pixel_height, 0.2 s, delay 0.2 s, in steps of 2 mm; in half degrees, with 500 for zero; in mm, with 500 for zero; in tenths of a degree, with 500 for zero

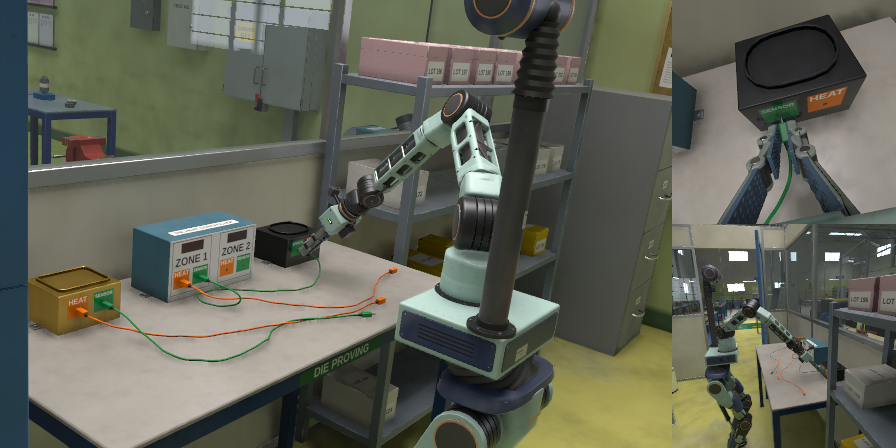R -11 632 2006, -53 75 40, 61 0 80, 11. Base. Camera 1515, 3 27 96, 99 -11 0

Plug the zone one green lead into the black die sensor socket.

R301245442501500501489 B500500500
